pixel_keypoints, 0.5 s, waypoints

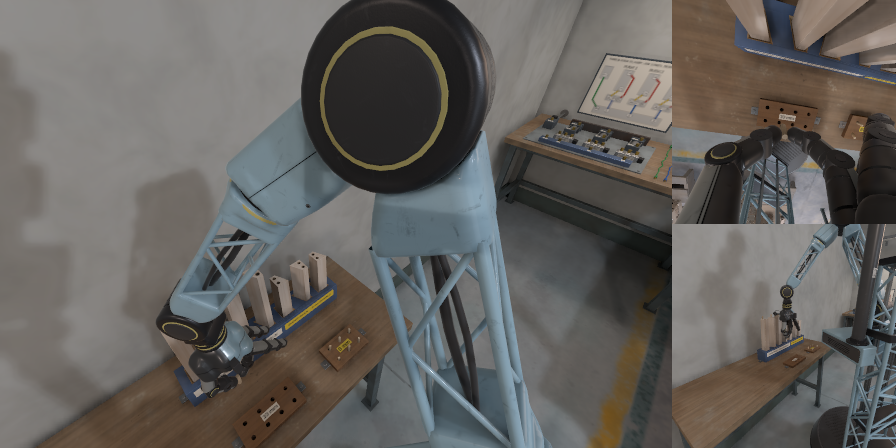R -225 341 692, 4 73 68, 62 -55 55, 6, tips 0 -15 176, 30 113 167, 0 14 179, -30 116 165. Base. Camera 908, 0 -77 -64

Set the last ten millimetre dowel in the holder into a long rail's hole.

R358578466375633473382624468t500504499i500505496m500494498r500500500 B500500500
